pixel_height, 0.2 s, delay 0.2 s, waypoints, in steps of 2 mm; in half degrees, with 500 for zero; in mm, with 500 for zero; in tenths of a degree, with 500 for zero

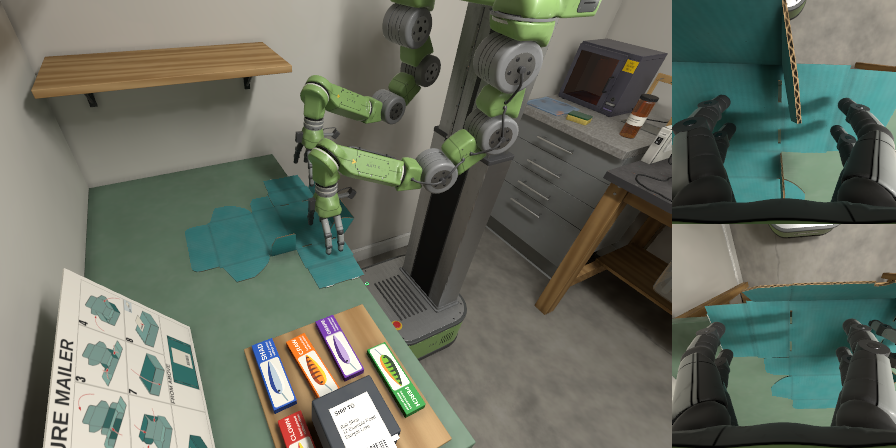R -63 619 1025, -9 99 -4, 41 0 -91, 126, tips 18 -74 147, 18 74 147, -18 73 147, -18 -74 147. L -2 693 796, 0 100 0, 41 0 -91, 120, tips 18 68 146, 18 -68 146, -18 -68 147, -18 68 146. Base. Camera 1550, 3 64 77, 100 -4 0

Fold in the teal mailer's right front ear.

R315159463497501507500t500501500i500500500m500500500r500500501 L324233428500500499501t500500500i500500500m500501500r500500500 B500500500
